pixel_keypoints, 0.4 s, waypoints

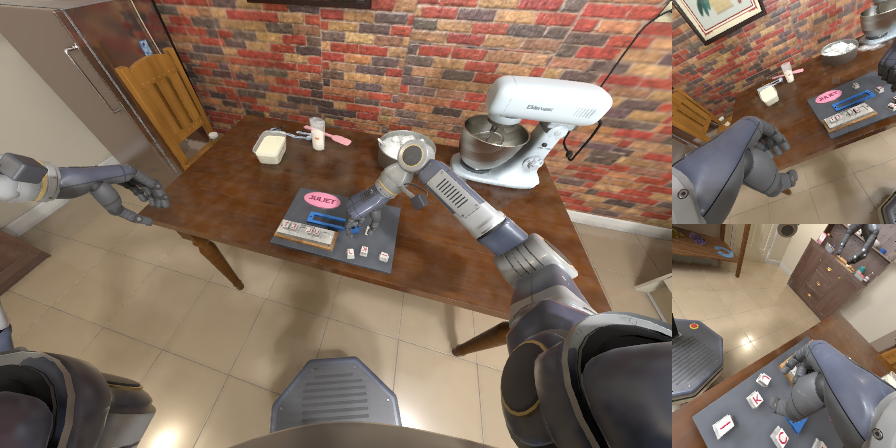R 67 24 612, 1 69 72, -99 13 -11, 23, tips 15 20 125, 15 74 126, 6 43 74, -10 40 66, -22 40 59. L -367 -27 451, 26 61 75, -20 79 -57, 30, tips 15 -24 124, 21 -69 125, 4 -69 125, -12 -70 122, -28 -72 109. Base. Camera 602, 0 -61 -79

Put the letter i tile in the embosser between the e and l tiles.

R556467521552526484539521502t500500500i500500500m500500500r500500501l501499501 L254407500309495496327463504t500500500i500500499m500501500r500499500l500500500 B500500500
